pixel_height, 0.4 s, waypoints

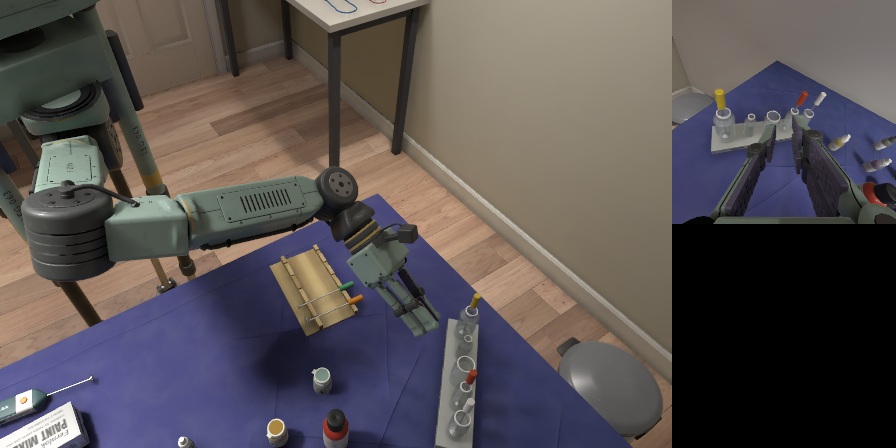R 143 658 397, 61 52 -59, -52 -30 -80, 20. Base. Camera 802, 0 74 67, 100 0 0

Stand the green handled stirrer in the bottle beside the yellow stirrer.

R397289133501485534500 B500500500
